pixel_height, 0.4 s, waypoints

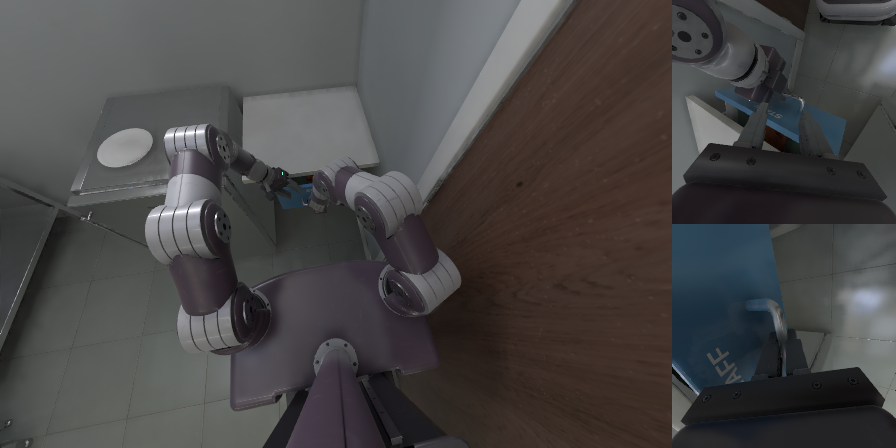R -76 867 514, -8 88 48, 15 48 -86, 12. L -163 728 479, 54 84 8, -83 54 -13, 44. Base. Camera 916, 0 90 43, 100 0 0

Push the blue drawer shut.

R317193048501502501489 L292191187500500500500 B500500500
